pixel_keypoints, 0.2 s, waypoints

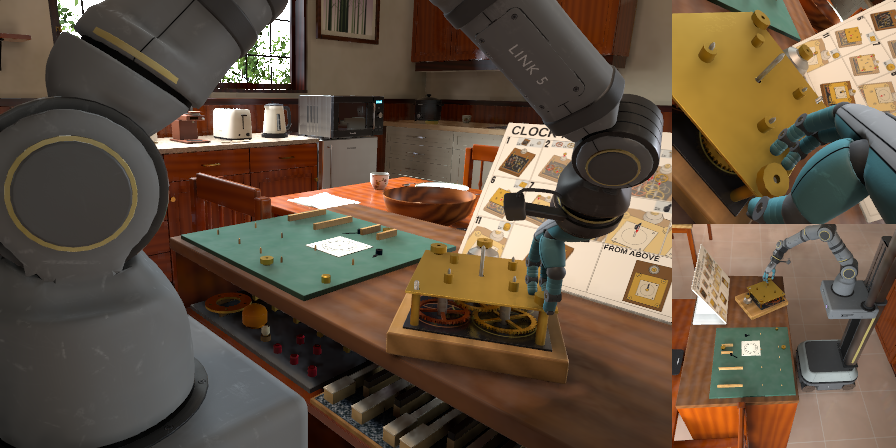R 244 83 577, -2 96 26, 18 -25 95, 36, tips 13 14 104, 22 64 105, 5 62 105. Base. Camera 323, 1 -97 -26

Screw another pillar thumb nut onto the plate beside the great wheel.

R721446497712611501702585494t500502500i498501500m500500501 B500500500
